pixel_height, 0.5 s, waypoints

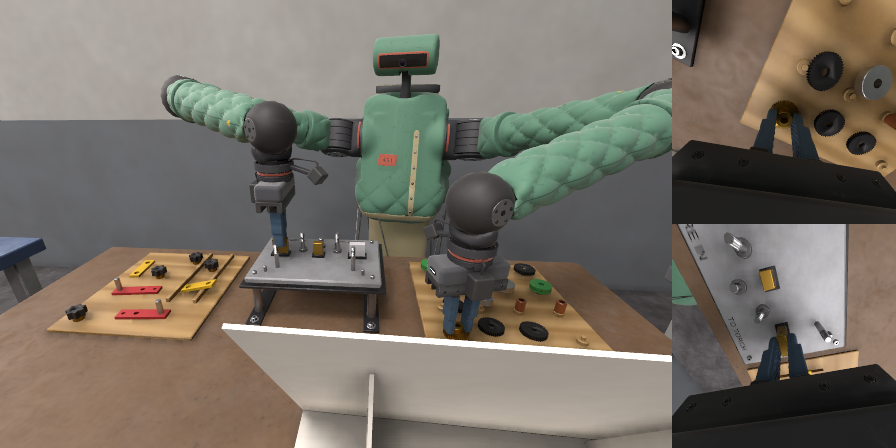R -112 263 566, -1 100 0, -8 0 -100, 11. L 196 353 422, 0 100 0, 99 0 17, 21. Camera 376, 0 38 92, 100 1 0

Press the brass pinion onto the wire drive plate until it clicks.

R280240106500500500489 L457323021500500500479
